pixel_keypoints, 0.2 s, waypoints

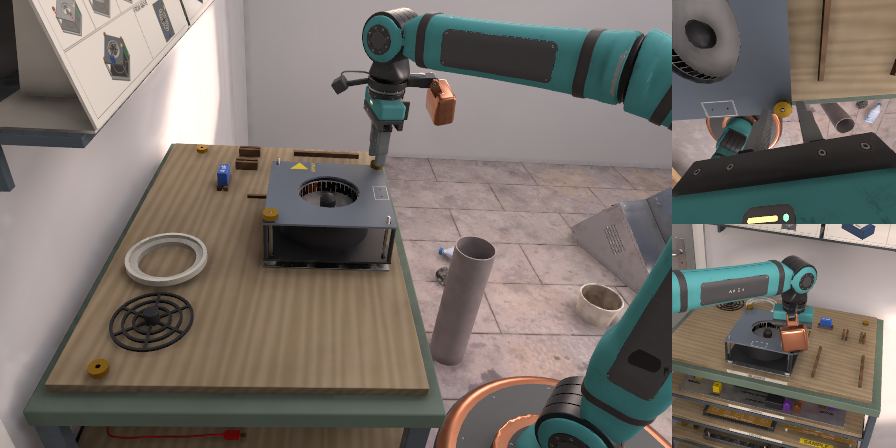R 81 -136 963, -7 83 56, -19 -56 81, 34. Camera 560, 7 -83 -56

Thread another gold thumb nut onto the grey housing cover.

R534290504532390502522369506
